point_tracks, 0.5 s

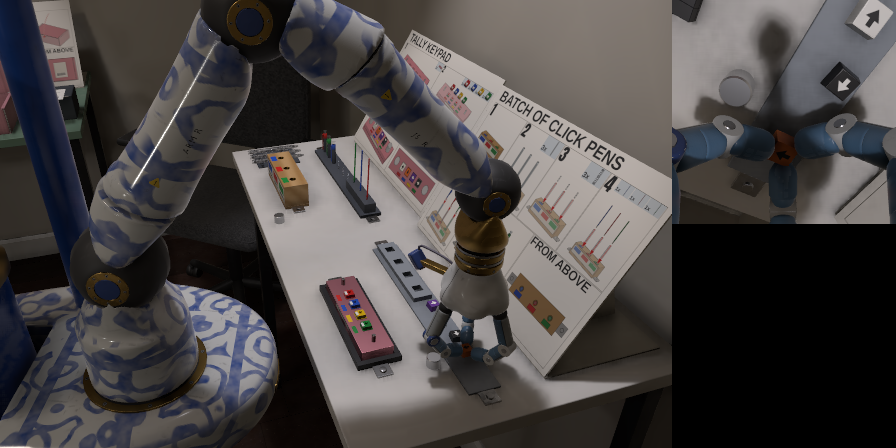R 179 176 810, 2 85 52, 95 -17 25, 16, tips 0 -15 132, 14 8 133, -14 7 133. Camera 596, -2 -86 -52
0: (474.7, 280.5, 0.747)
1: (453.7, 353.5, 0.805)
2: (476.9, 347.7, 0.814)
3: (0.000, -0.015, 0.132)
4: (0.014, 0.008, 0.133)
5: (-0.014, 0.007, 0.133)

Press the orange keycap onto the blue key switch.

0: (400.1, 241.2, 0.791)
1: (389.9, 312.1, 0.851)
2: (403.3, 309.1, 0.856)
3: (0.000, -0.012, 0.130)
4: (0.007, 0.004, 0.128)
5: (-0.006, 0.004, 0.129)
